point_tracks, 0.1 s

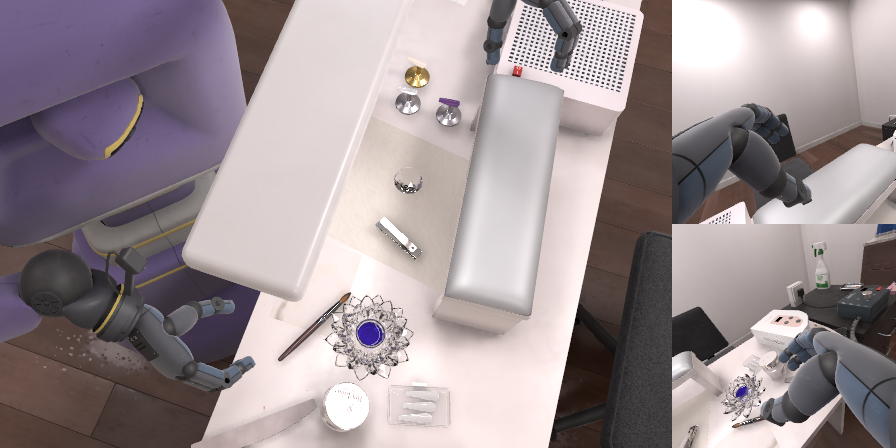R -123 133 750, 75 -8 65, 29 93 -21, 54, tips 17 5 106, 26 75 107, 7 75 107. L 232 -205 774, 9 88 46, -80 -20 56, 69, tips 17 2 106, 26 -82 107, 7 -82 107. Camera 916, 0 -36 -93
0: (132.7, 358.3, 0.671)
1: (222.4, 305.4, 0.758)
2: (238.4, 366.7, 0.742)
3: (0.017, 0.005, 0.106)
4: (0.026, 0.075, 0.107)
5: (0.007, 0.075, 0.107)
10: (530.1, -51.5, 0.719)
11: (491.2, 53.1, 0.799)
12: (561.9, 57.2, 0.750)
13: (0.017, 0.002, 0.106)
14: (0.026, -0.082, 0.107)
15: (0.007, -0.082, 0.107)

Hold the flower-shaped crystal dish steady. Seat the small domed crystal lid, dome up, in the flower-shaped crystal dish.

0: (136.6, 358.2, 0.676)
1: (225.4, 306.9, 0.763)
2: (240.3, 368.4, 0.748)
4: (0.026, 0.076, 0.107)
5: (0.007, 0.076, 0.107)
10: (520.9, -50.1, 0.726)
11: (481.1, 50.9, 0.810)
12: (548.6, 58.9, 0.759)
14: (0.026, -0.083, 0.107)
15: (0.007, -0.083, 0.107)
